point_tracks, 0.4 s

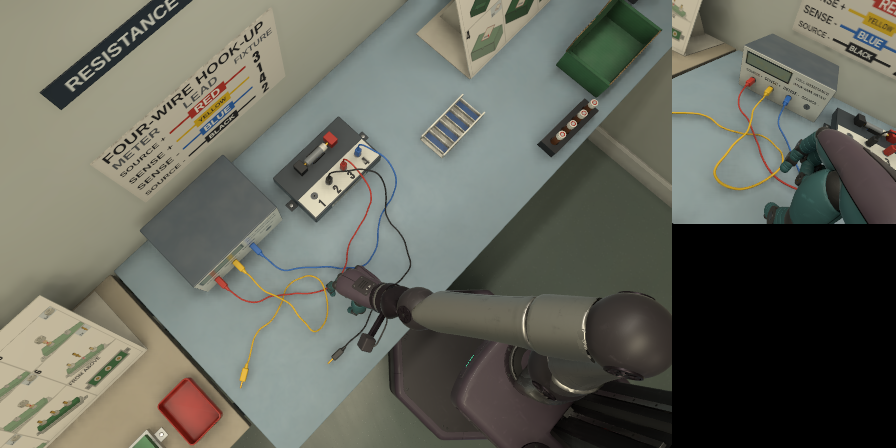R 14 168 1055, -19 40 90, -74 -66 14, 23, tips 15 20 124, 15 74 125, 6 43 74, -10 40 66, -21 39 59. Base. Camera 1160, 0 -22 -98
0: (353.8, 284.0, 0.948)
1: (348.6, 306.7, 1.052)
2: (334.0, 293.2, 1.058)
3: (0.015, 0.020, 0.124)
4: (0.015, 0.074, 0.125)
5: (0.006, 0.043, 0.074)
6: (-0.010, 0.040, 0.066)
7: (-0.021, 0.039, 0.059)
base: (0.000, 0.000, 0.000)

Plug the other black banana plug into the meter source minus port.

0: (361.0, 292.2, 0.958)
1: (351.3, 317.7, 1.056)
2: (336.9, 304.1, 1.062)
4: (0.015, 0.073, 0.125)
